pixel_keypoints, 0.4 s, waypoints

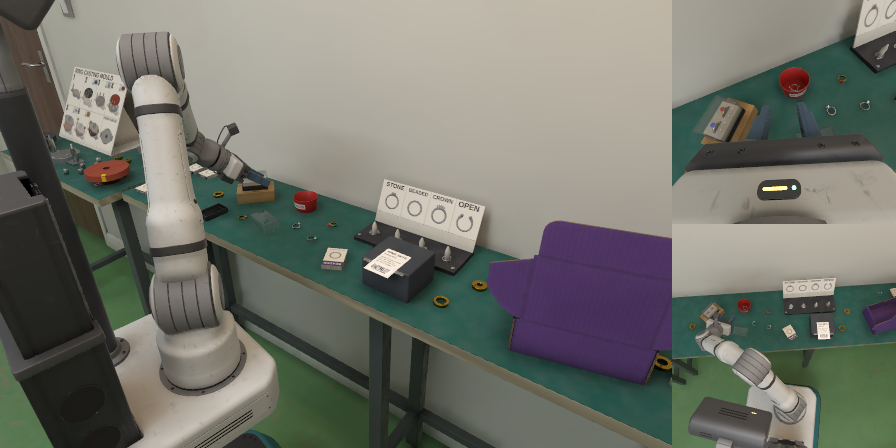R -203 -123 1291, 71 32 63, 50 41 -77, 38. Base. Camera 1442, -3 -87 -50

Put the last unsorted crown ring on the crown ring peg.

R348399544379417548388425554 B500500500
